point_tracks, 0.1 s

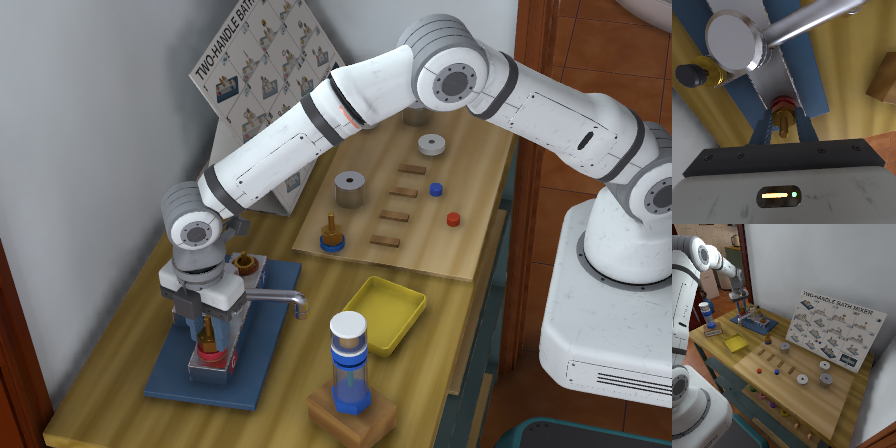R -178 158 1583, 3 76 65, 87 30 -39, 32. Camera 1230, -3 -76 -65
0: (199.4, 273.3, 1.504)
1: (194.0, 328.8, 1.593)
2: (224.2, 341.3, 1.572)

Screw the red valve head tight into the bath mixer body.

0: (199.9, 272.8, 1.504)
1: (190.9, 326.5, 1.595)
2: (228.3, 342.6, 1.569)
